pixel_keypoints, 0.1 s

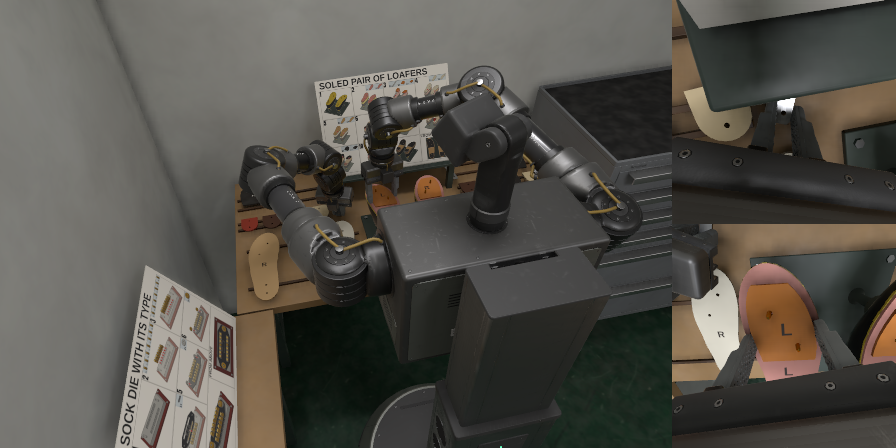R 136 -85 1374, 7 72 69, 94 -28 19, 67. L 9 -42 1540, 14 48 87, 97 10 -21, 17. Base. Camera 1057, -7 -71 -70

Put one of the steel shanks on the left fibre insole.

R545406501529461500560449501 L497450500505480501499479499 B500500500
